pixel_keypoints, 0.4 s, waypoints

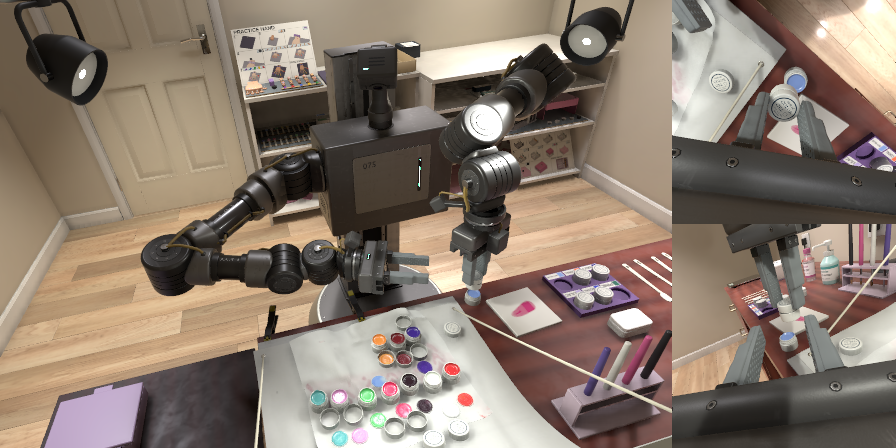R 172 90 802, 98 4 -21, -20 59 -79, 41. L 266 94 777, 8 82 57, 78 -41 48, 30. Base. Camera 623, -8 -82 -57

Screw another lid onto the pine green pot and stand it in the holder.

R560574496620565495622597495 L643488499634560496638571504 B500500500
